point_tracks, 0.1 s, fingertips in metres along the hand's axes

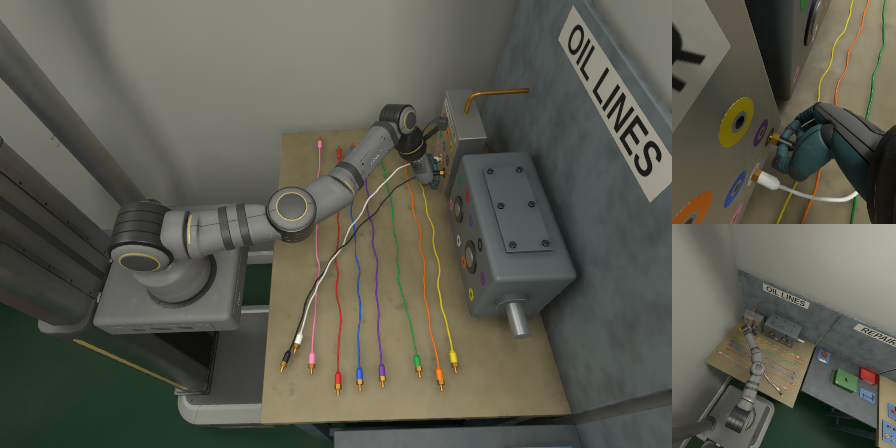R 255 -128 972, 58 -6 81, 4 100 5, 1, tips 12 30 89, 15 49 92, 6 38 52. Base. Camera 810, -7 -54 -84
0: (416.8, 169.8, 0.875)
1: (436.3, 168.1, 0.971)
2: (436.5, 176.5, 0.972)
3 thumb: (0.012, 0.030, 0.089)
4 index: (0.015, 0.049, 0.092)
5 middle: (0.006, 0.038, 0.052)
base: (0.000, 0.000, 0.000)

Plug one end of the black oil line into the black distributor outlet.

0: (420.3, 169.7, 0.873)
1: (439.8, 168.2, 0.970)
2: (440.0, 176.2, 0.970)
3 thumb: (0.017, 0.046, 0.080)
4 index: (0.019, 0.030, 0.080)
